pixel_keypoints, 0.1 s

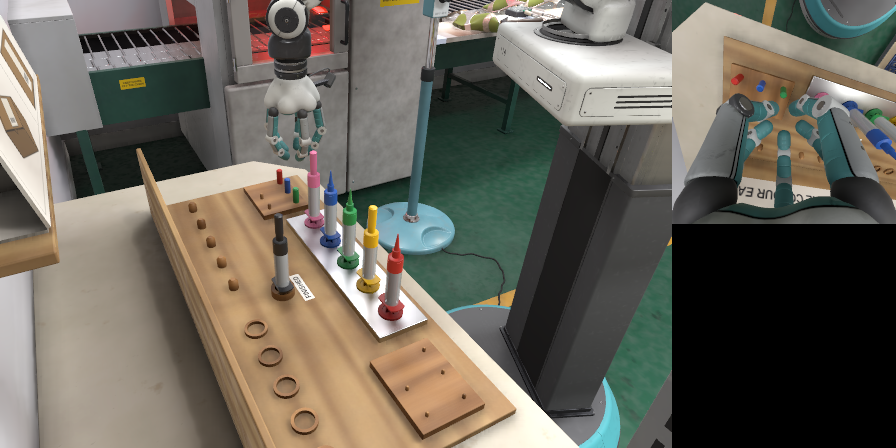R -82 -149 998, 0 83 56, -16 56 -82, 30, tips 0 -23 146, 22 -7 146, 14 19 147, -13 19 147, -22 -7 146. Base. Camera 588, 1 -83 -56

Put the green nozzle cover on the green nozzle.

R456330525461405523455423524t500500500i500500500m500500500r499501500l500500500 B500500500
